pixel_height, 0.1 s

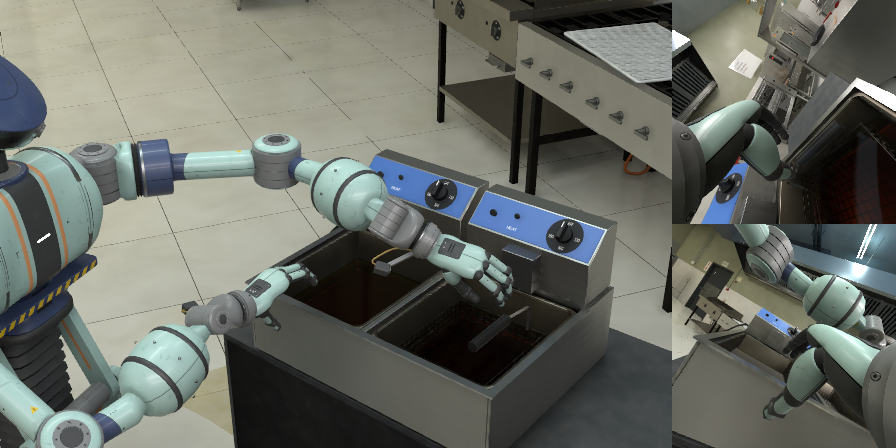R -117 989 1528, 43 74 52, 51 -67 55, 88, tips 15 -4 125, 21 98 125, 4 98 125, -12 99 122. L 238 936 1440, 51 85 14, -72 33 61, 40, tips 15 -19 124, 21 -74 125, 4 -75 125, -12 -75 122. Camera 1153, -1 48 88, 100 3 0

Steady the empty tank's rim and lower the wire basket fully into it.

R289301160499500499501t500500500i500500500m500500500r500500500 L490298217502500498501t500500500i500499500m500499500r500500500
